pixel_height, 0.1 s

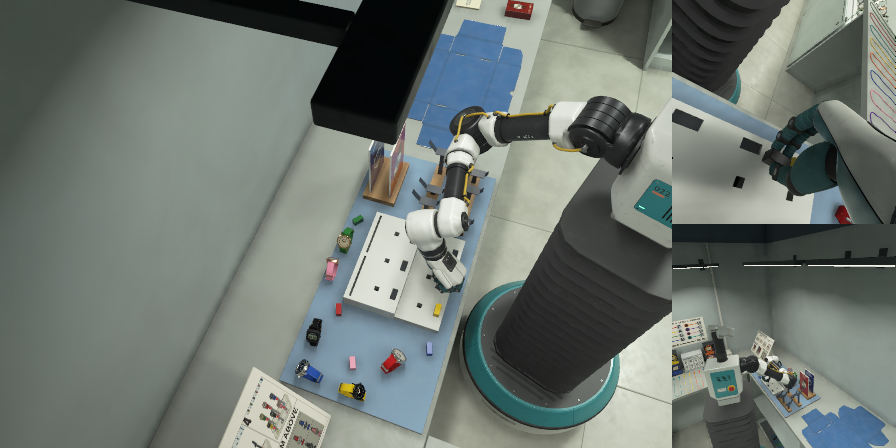R 181 1313 568, -19 98 -1, 83 16 -53, 9, tips 15 35 124, 24 59 125, 6 59 125, -10 42 56, -22 42 51. Base. Camera 1397, -6 87 49, 100 7 0

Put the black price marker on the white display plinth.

R447276074502483499491t501512497i499494498m500495498r500499501l500500500
